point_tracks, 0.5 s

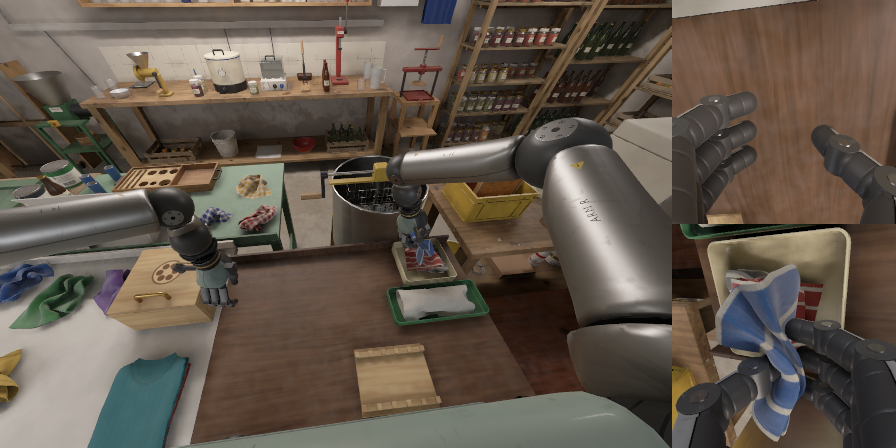R 276 53 776, 36 61 71, -93 33 19, 4, tips 0 -7 142, 23 10 145, 0 15 147, -23 9 145. L -301 187 635, 0 69 72, 7 -72 69, 40, tips 0 30 145, 23 -28 147, 0 -28 147, -23 -28 147. Base. Camera 776, 0 -69 -73
0: (410.5, 216.4, 0.692)
1: (418.2, 237.2, 0.774)
2: (411.3, 239.4, 0.779)
3: (0.000, -0.007, 0.142)
4: (0.023, 0.010, 0.145)
5: (0.000, 0.015, 0.147)
6: (-0.023, 0.009, 0.145)
10: (212.0, 265.8, 0.548)
11: (233.0, 279.7, 0.655)
12: (224.6, 299.3, 0.614)
13: (0.000, 0.030, 0.145)
14: (0.023, -0.028, 0.147)
15: (0.000, -0.028, 0.147)
16: (-0.023, -0.028, 0.147)
base: (0.000, 0.000, 0.000)

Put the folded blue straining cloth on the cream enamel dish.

0: (427.3, 213.7, 0.713)
1: (436.3, 232.8, 0.792)
2: (430.7, 234.9, 0.798)
3: (0.000, 0.000, 0.139)
4: (0.023, 0.008, 0.144)
5: (0.000, 0.008, 0.144)
6: (-0.023, 0.008, 0.144)
10: (212.0, 265.8, 0.548)
11: (233.0, 279.7, 0.655)
12: (224.7, 299.3, 0.614)
